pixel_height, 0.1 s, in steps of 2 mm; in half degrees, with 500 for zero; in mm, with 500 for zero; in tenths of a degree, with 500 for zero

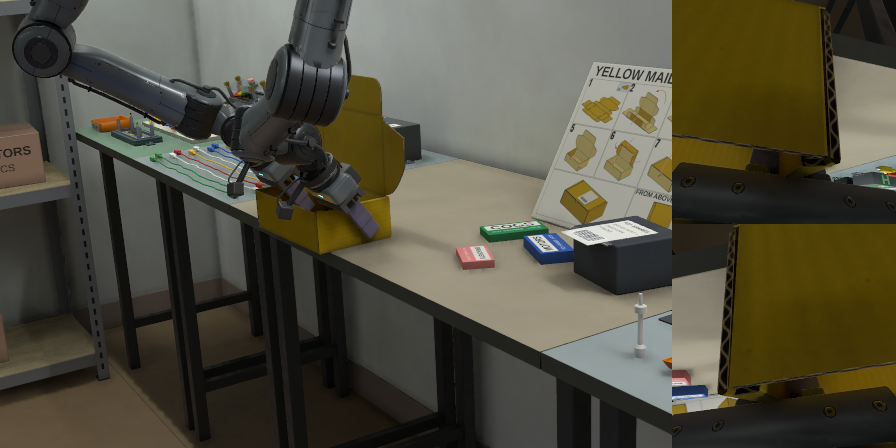R 19 478 1677, 52 80 30, -49 0 87, 15. L -97 480 1869, 49 82 29, -50 0 86, 13. Base. Camera 1327, -2 27 96, 100 7 0

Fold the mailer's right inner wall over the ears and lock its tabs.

R366232419501501497498 L301205422501500498491 B500500500
